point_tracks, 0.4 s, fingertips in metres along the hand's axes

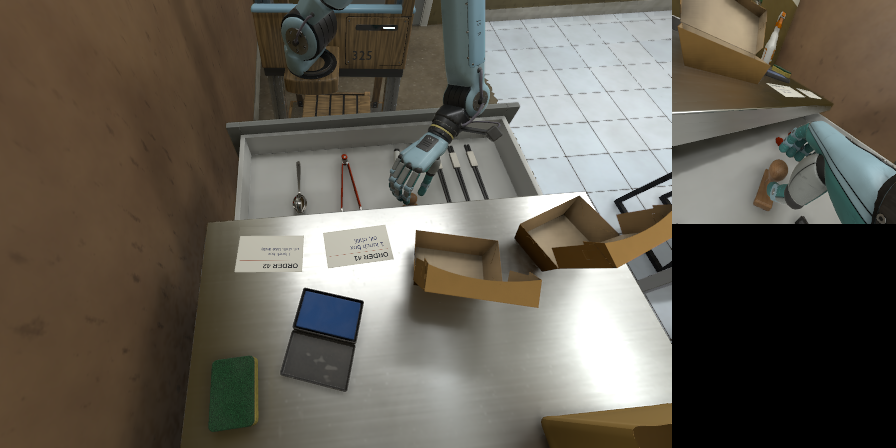R 184 -71 748, -11 79 61, -77 32 -55, 46, tips 15 16 124, 21 77 125, 4 78 126, -12 78 122, -27 80 109. Camera 702, -1 -48 -88
0: (427.4, 146.0, 0.675)
1: (421.2, 189.7, 0.766)
2: (403.6, 197.1, 0.730)
3 thumb: (0.015, 0.016, 0.124)
4 index: (0.021, 0.077, 0.125)
5 middle: (0.004, 0.078, 0.126)
6 ring: (-0.012, 0.078, 0.122)
7 little: (-0.027, 0.080, 0.109)

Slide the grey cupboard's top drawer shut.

0: (428.6, 100.5, 0.653)
1: (418.1, 149.0, 0.750)
2: (400.2, 154.5, 0.712)
5 middle: (0.004, 0.078, 0.125)
